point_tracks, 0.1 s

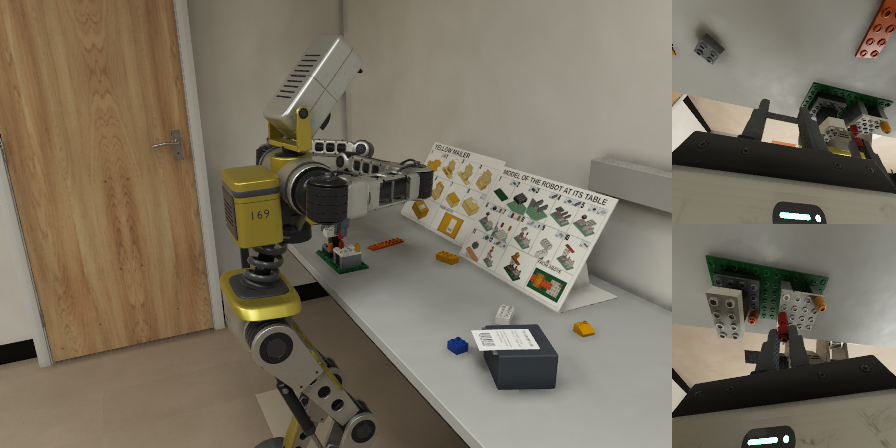R 14 23 1643, -11 98 17, 71 20 -68, 14. L 19 -48 1825, -34 93 15, 39 28 -88, 40. Base. Camera 644, -4 -95 -32
0: (344.3, 191.0, 1.622)
1: (335.7, 229.5, 1.655)
2: (343.9, 231.9, 1.631)
10: (353.1, 174.3, 1.807)
11: (344.4, 210.8, 1.798)
12: (337.2, 206.2, 1.851)
base: (0.000, 0.000, 0.000)

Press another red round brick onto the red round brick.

0: (344.7, 193.2, 1.625)
1: (337.7, 232.1, 1.653)
2: (342.6, 233.6, 1.639)
